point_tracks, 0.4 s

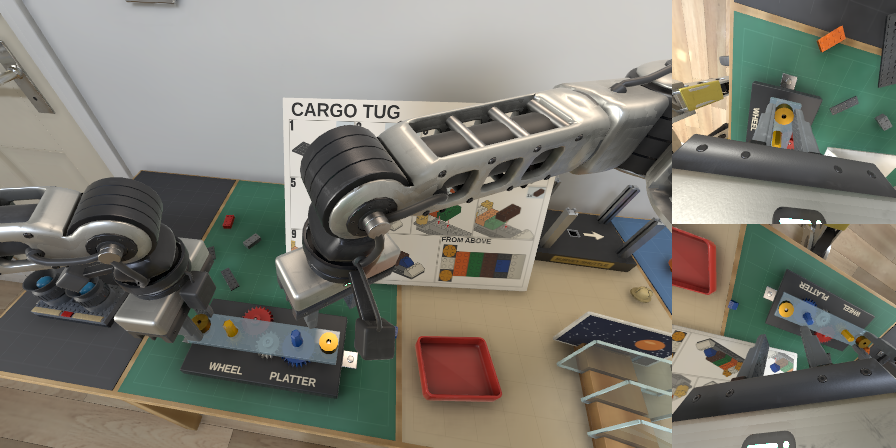R -7 103 367, -9 63 77, -87 33 -37, 45. L -194 138 419, 0 68 74, 13 -73 67, 24. Base. Camera 1264, 0 -68 -74
0: (339.3, 252.6, 0.274)
1: (352.1, 294.9, 0.379)
2: (305.8, 317.9, 0.355)
10: (161.2, 274.2, 0.331)
11: (204.3, 306.5, 0.434)
12: (190.4, 336.3, 0.404)
base: (0.000, 0.000, 0.000)

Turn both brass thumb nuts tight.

0: (327.6, 260.8, 0.270)
1: (335.1, 294.2, 0.381)
2: (318.8, 343.6, 0.339)
10: (161.3, 274.2, 0.331)
11: (200.7, 314.3, 0.426)
12: (194.4, 327.8, 0.413)
